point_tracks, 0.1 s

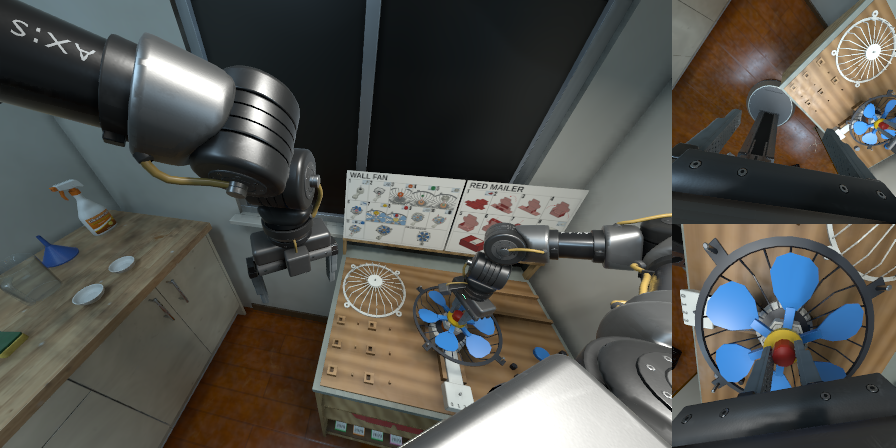R 367 273 671, 0 78 63, -23 -61 76, 28. L -67 107 401, 0 78 63, 93 -23 29, 110. Base. Head -22 39. Camera 1637, 0 -78 -63
0: (473.2, 290.6, 0.595)
1: (463.0, 321.8, 0.652)
2: (452.6, 307.0, 0.689)
10: (289.2, 232.2, 0.326)
11: (331.7, 271.8, 0.420)
12: (260.6, 294.4, 0.382)
base: (0.000, 0.000, 0.000)
head: (-0.381, 0.680)

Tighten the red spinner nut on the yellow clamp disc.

0: (473.7, 290.6, 0.596)
1: (459.1, 320.7, 0.655)
2: (457.0, 308.0, 0.686)
10: (289.6, 232.1, 0.326)
11: (332.0, 271.7, 0.420)
12: (261.0, 294.3, 0.382)
